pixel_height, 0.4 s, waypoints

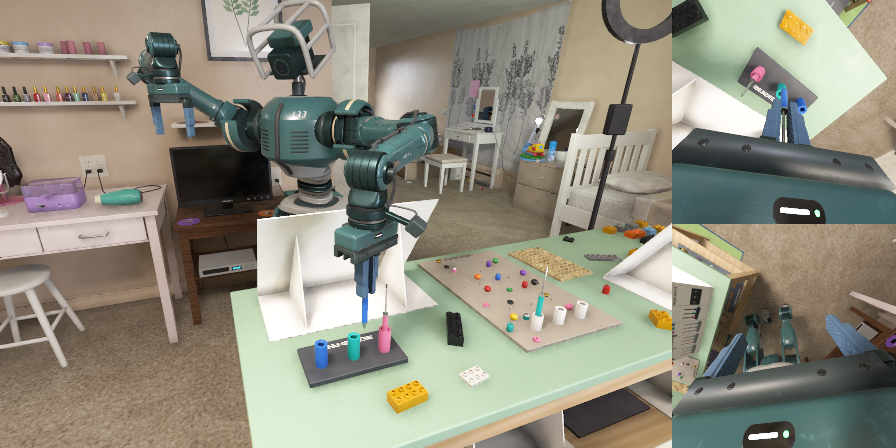R -439 101 1008, 0 100 0, -89 0 46, 110. L 51 325 554, 0 100 0, -72 0 -70, 10. Base. Camera 504, 0 35 94, 100 1 0

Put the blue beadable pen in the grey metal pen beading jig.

R174130404 L319296162500520500490 B500500500
